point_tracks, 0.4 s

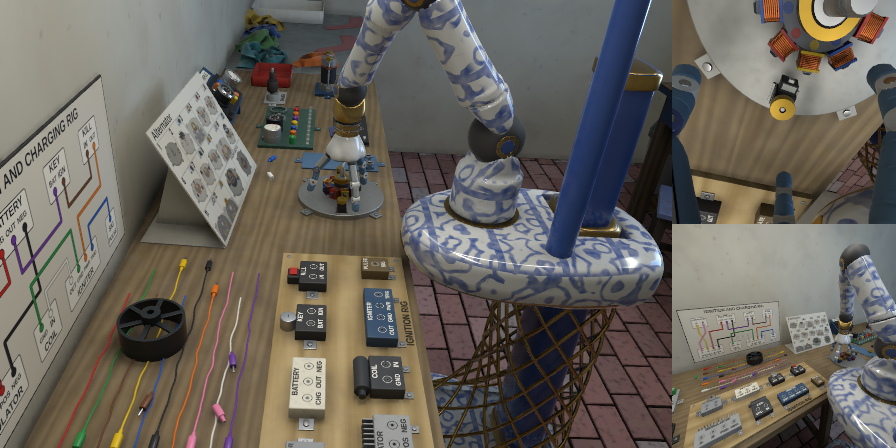R 18 -82 1439, -5 85 52, 98 13 -12, 142, tips 0 -80 147, 69 40 147, -69 40 147. Base. Camera 743, 5 -85 -52
0: (345.5, 143.3, 1.377)
1: (309.7, 184.9, 1.448)
2: (375.6, 193.3, 1.429)
3: (0.000, -0.080, 0.147)
4: (0.069, 0.040, 0.147)
5: (-0.069, 0.040, 0.147)
base: (0.000, 0.000, 0.000)

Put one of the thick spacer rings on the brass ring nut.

0: (346.1, 141.8, 1.382)
1: (310.4, 183.3, 1.454)
2: (376.1, 191.7, 1.434)
3: (0.000, -0.076, 0.147)
4: (0.068, 0.039, 0.147)
5: (-0.068, 0.039, 0.147)
